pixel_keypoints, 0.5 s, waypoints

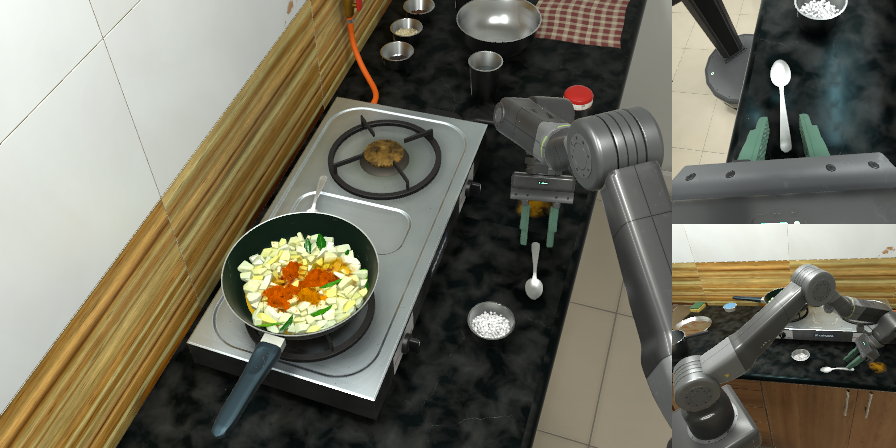R 373 28 1469, -6 99 14, -98 -9 20, 36. Camera 1172, -9 -67 -74

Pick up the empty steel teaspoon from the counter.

R705429501714526501683522501
